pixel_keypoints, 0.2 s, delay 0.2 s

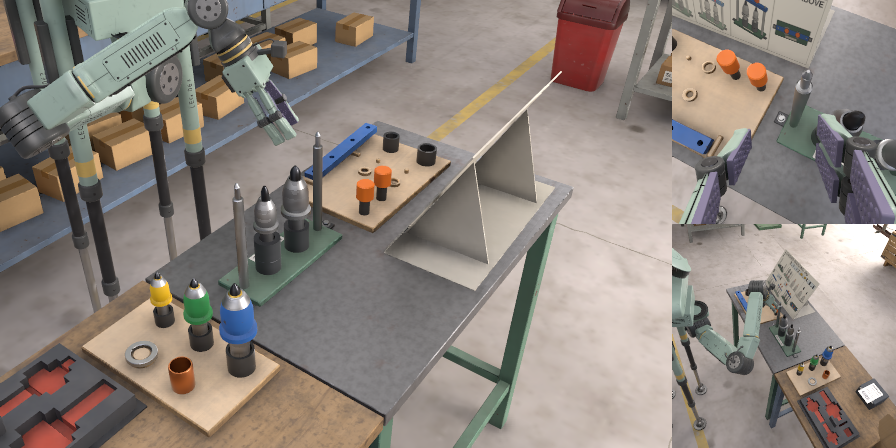R -93 -183 1287, 51 75 42, -17 57 -80, 56. Base. Camera 1633, 2 -81 -59

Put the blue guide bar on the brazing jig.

R429266540463323549466351552
